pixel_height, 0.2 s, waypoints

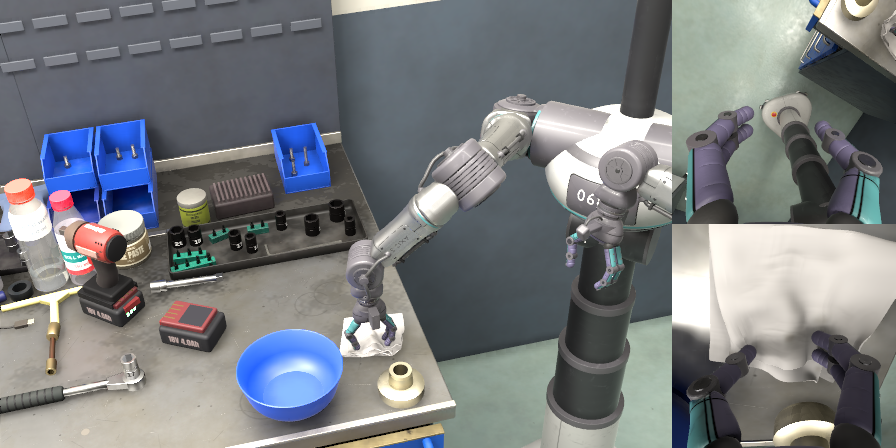R -3 972 994, 1 100 1, 97 -1 25, 41, tips 0 -26 95, 8 25 96, -8 26 96. L 313 753 891, -23 97 -12, -59 -5 80, 45, tips 0 29 96, 8 -27 97, -8 -28 97. Camera 985, -4 58 81, 100 7 0

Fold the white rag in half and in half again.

R369341013500500500516t500491500i500509499m500509500 L586271232500500500501t500500500i500500500m500500500
